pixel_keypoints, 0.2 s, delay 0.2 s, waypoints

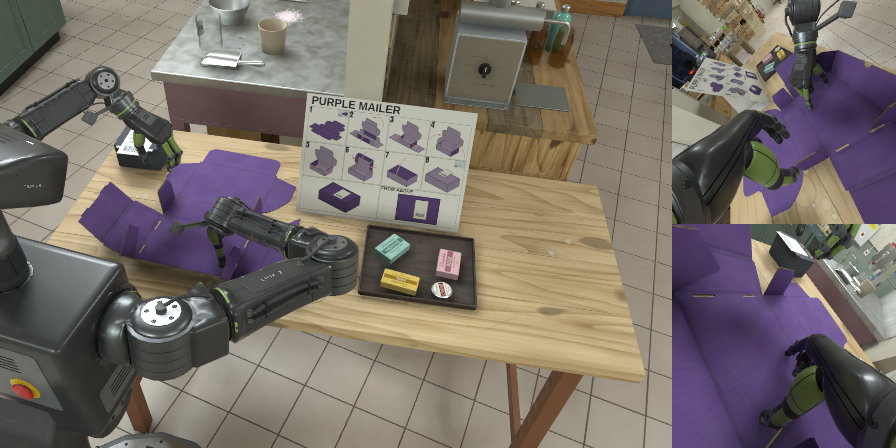R -284 51 1412, -5 70 71, -32 -69 65, 66, tips 18 -10 122, 16 98 126, 6 44 74, -10 40 66, -22 39 59. L -430 -149 1426, -1 73 69, -97 -17 16, 46, tips 15 -17 125, 24 -78 125, 7 -78 125, -10 -40 66, -22 -39 60. Base. Camera 1051, 5 -71 -70

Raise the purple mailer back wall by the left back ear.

R377484506386553507380523501t500501501i502493501m500500500r500500500l500500500 L318356518313412517340420518t500501500i500500499m500500500r500500500l501499499 B501500500
